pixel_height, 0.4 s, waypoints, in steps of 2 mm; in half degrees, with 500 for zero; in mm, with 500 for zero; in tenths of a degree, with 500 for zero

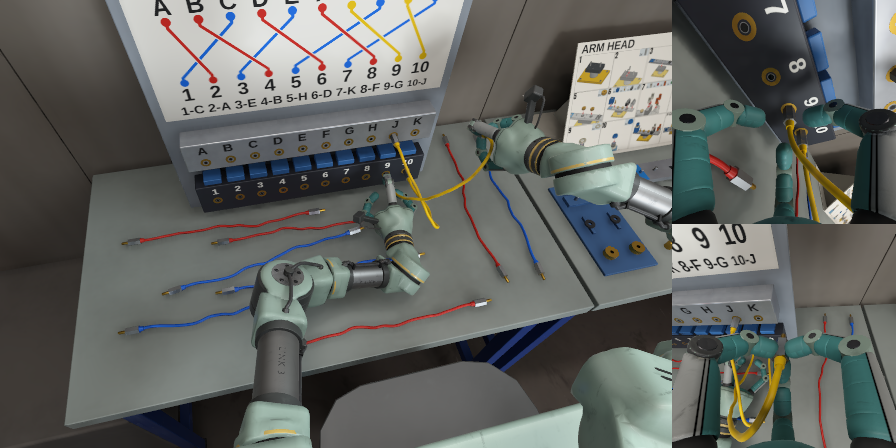R 294 565 606, -33 47 82, 83 56 1, 9, tips 0 -15 131, 11 4 131, -11 4 131. L 142 778 642, -10 8 99, -11 -99 6, 41, tips 0 29 133, 25 -14 132, -24 -14 132. Base. Camera 1698, 3 82 57, 100 -3 0

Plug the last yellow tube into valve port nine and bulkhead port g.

R449132568504500501491t500512491i489491490m512489488 L364218477468498495501t500500499i500500500m499500500 B500500500
